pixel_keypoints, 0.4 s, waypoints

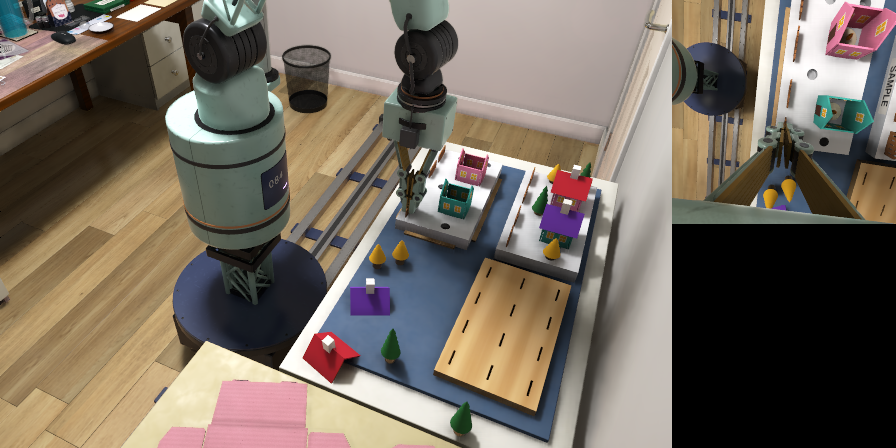R 158 -49 1220, 0 76 66, 90 28 -33, 1. Camera 1629, 0 -75 -66

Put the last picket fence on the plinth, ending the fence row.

R578395501566462503581469499
